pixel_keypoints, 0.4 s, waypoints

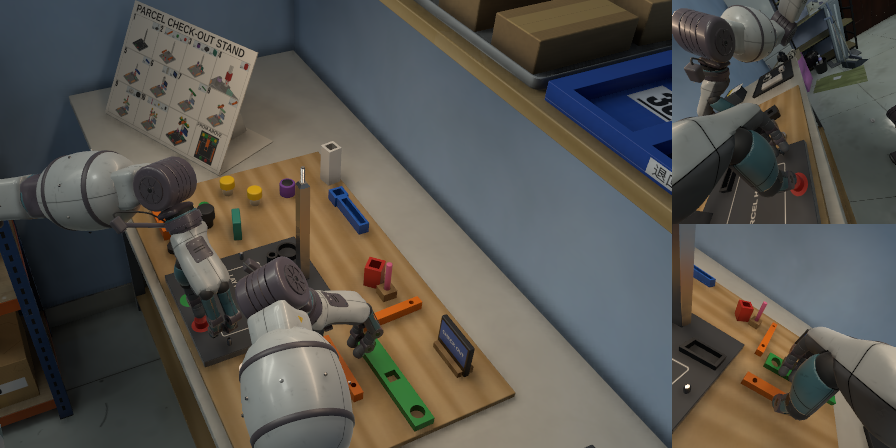R 8 215 1269, 3 74 67, 90 -31 31, 33, tips 21 31 153, 30 85 154, 5 84 154. L -228 167 1312, 1 79 61, -66 -45 60, 37, tips 22 -29 153, 30 -86 154, 5 -87 154. Base. Camera 1057, 3 -76 -65

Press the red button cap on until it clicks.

R502614500491691501516676499t500500500i500500500m500500500 L365569505363630506382657503t500500500i500500500m500500500 B500500500
